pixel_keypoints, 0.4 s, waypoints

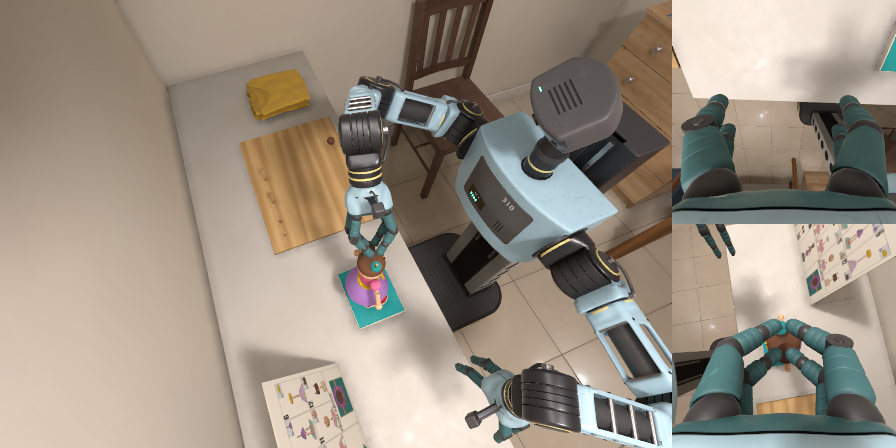R 72 42 643, 14 88 46, -98 19 -7, 3, tips 19 -10 131, 19 9 131, -19 9 131, -19 -10 131. L 298 342 644, 2 46 89, -39 -82 43, 112, tips 19 66 131, 19 -66 131, -19 -66 131, -19 66 131. Base. Camera 945, -2 -46 -89

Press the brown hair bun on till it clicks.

R529453521542533520527536519t500500500i500501500m500501501r500499500 L677758500630706500669810500 B500500500
